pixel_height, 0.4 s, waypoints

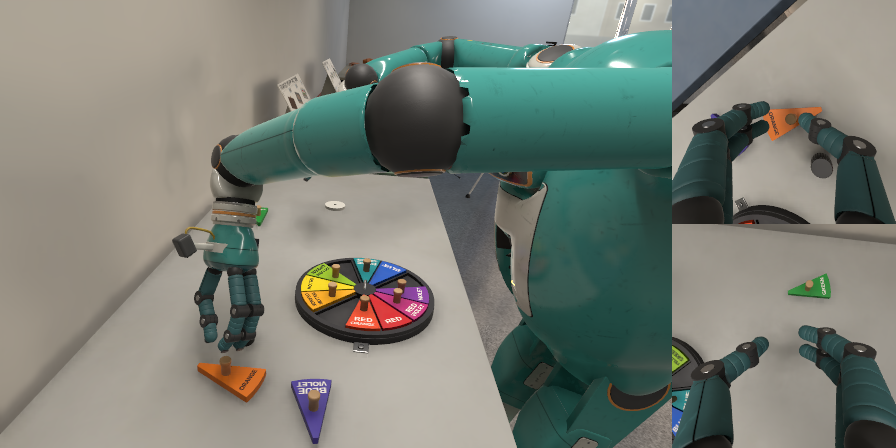R -48 311 990, -47 88 -5, -10 1 100, 32, tips 0 -25 145, 12 24 146, -12 24 146. L -132 383 475, -4 89 -45, -73 28 62, 31, tips 0 25 145, 12 -23 146, -12 -24 146. Base. Camera 460, 2 41 91, 100 -5 0

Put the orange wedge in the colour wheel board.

R307170148500500500501t500500500i500501500m500500500 L220346057500500500491t500495500i500504500m500504500 B500500500
